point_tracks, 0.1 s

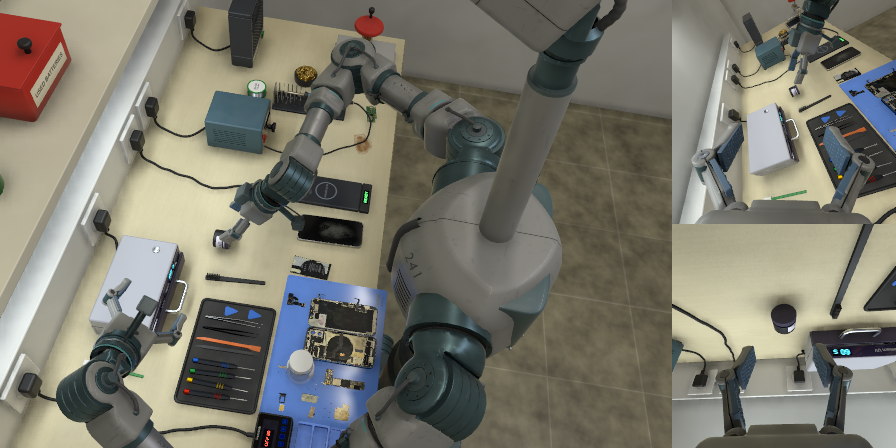R -222 -4 1274, -63 36 69, -15 81 -57, 72. L -306 130 1008, 13 -44 89, 81 57 17, 96. Camera 1165, 9 -55 -83
0: (261.4, 199.3, 1.192)
1: (235.8, 203.9, 1.300)
2: (224.8, 239.0, 1.248)
10: (121.5, 344.9, 0.902)
11: (182.4, 318.9, 1.018)
12: (123.2, 281.4, 0.999)

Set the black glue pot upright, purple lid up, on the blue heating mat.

0: (261.4, 199.7, 1.193)
1: (235.9, 204.4, 1.302)
2: (224.8, 239.4, 1.249)
10: (121.6, 344.9, 0.902)
11: (182.4, 319.0, 1.018)
12: (123.2, 281.4, 0.999)
